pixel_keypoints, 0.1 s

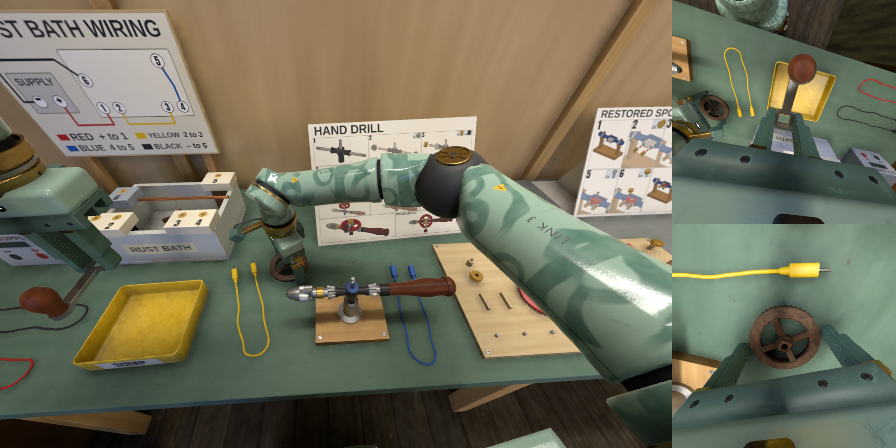R -114 95 564, 0 72 69, -56 -57 60, 104. L -310 47 300, 0 72 69, -100 6 -7, 23. Base. Head -12 44. Camera 475, 0 -72 -70

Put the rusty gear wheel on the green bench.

R441484446463570452440518457 L169433498246553500274551498 B500500500 E501500
